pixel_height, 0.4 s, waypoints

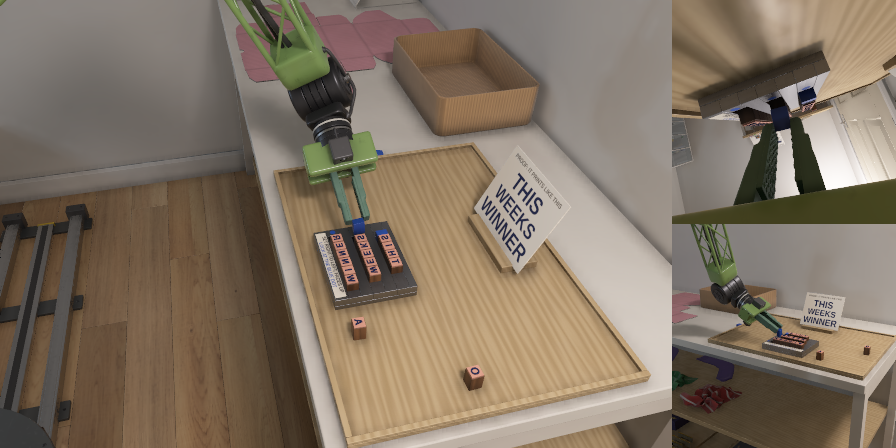R 31 591 689, 25 50 -83, 97 -11 23, 16. Camera 651, 0 65 76, 100 1 0

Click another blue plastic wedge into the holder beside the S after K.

R357225054500500500493
